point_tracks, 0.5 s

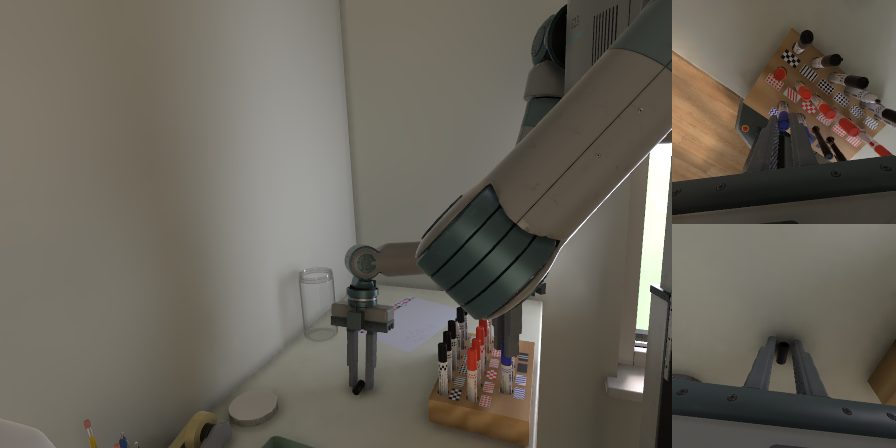R 55 339 879, -1 100 2, 89 2 -45, 26. L 309 221 740, 8 97 21, -30 -17 94, 17. Base. Camera 530, -8 -98 -21
0: (361.1, 324.7, 0.877)
1: (350.6, 378.1, 0.889)
2: (370.3, 382.2, 0.869)
10: (505.6, 282.3, 0.715)
11: (498.4, 340.3, 0.757)
12: (512.5, 349.5, 0.722)
base: (0.000, 0.000, 0.000)

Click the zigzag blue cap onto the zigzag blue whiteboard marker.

0: (361.0, 324.7, 0.877)
1: (350.5, 378.1, 0.890)
2: (370.2, 382.2, 0.869)
10: (505.7, 289.0, 0.716)
11: (501.7, 348.7, 0.750)
12: (509.3, 353.9, 0.732)
